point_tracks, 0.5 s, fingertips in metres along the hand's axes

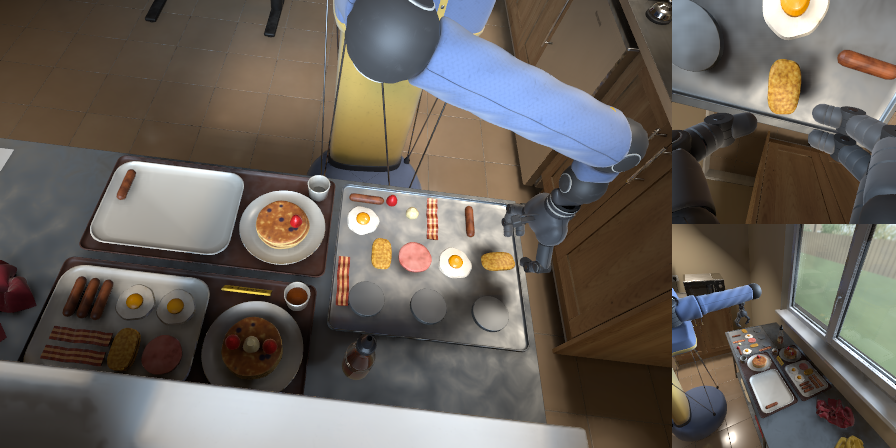R 430 55 996, -7 49 87, -11 -87 48, 56, tips 0 -40 164, 15 38 165, -15 38 165. Base. Camera 938, 7 -50 -86
0: (543.1, 221.0, 0.892)
1: (523.0, 261.1, 0.977)
2: (512.7, 232.2, 1.014)
3 thumb: (0.000, -0.040, 0.164)
4 index: (0.015, 0.038, 0.165)
5 middle: (-0.015, 0.038, 0.165)
base: (0.000, 0.000, 0.000)

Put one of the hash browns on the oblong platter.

0: (521.5, 235.2, 0.941)
1: (503.8, 272.0, 1.027)
2: (495.3, 244.0, 1.063)
4 index: (0.015, 0.039, 0.165)
5 middle: (-0.015, 0.039, 0.165)
